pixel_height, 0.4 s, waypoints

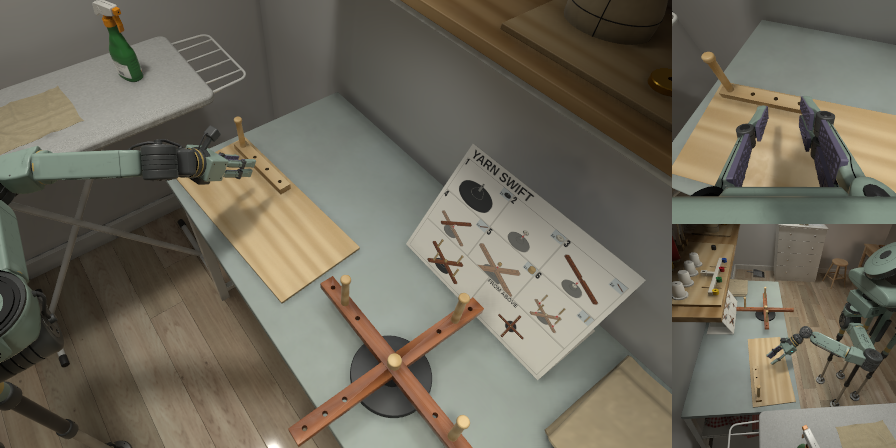R -233 839 822, 48 63 61, 79 -1 -61, 40. Base. Camera 983, 0 80 60, 100 0 0

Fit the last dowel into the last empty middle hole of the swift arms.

R222133128500492501500 B500500500
